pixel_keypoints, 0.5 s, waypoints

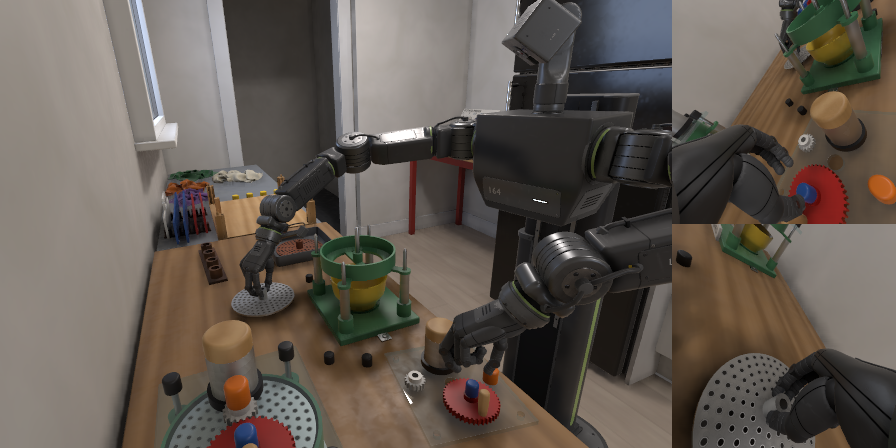R -176 159 896, 4 94 34, -52 31 -80, 13, tips 13 26 104, 20 51 105, 5 53 105, -8 33 51, -18 33 46. L 201 207 550, 5 94 34, 96 6 -28, 30, tips 12 -18 104, 20 -61 105, 5 -61 105, -8 -34 55, -18 -33 50. Base. Camera 480, -5 -94 -34

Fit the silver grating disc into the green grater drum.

R419452447428525445422529455t502518493i498491497m500491496r500501497l500501498 L641602500655712499616704501t500501500i500500500m500500500r500500499l500500500 B500500500
